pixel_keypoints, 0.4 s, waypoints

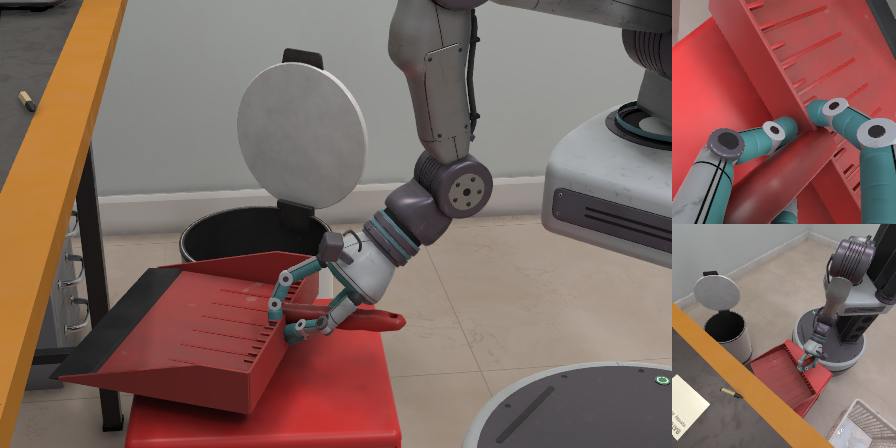R -46 112 1030, -72 69 6, -35 -44 82, 7, tips 0 3 119, 17 10 122, -8 4 123. Camera 1070, 0 -90 -44

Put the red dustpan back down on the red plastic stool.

R540579500460707501454691495t500509494i488493493m513493492
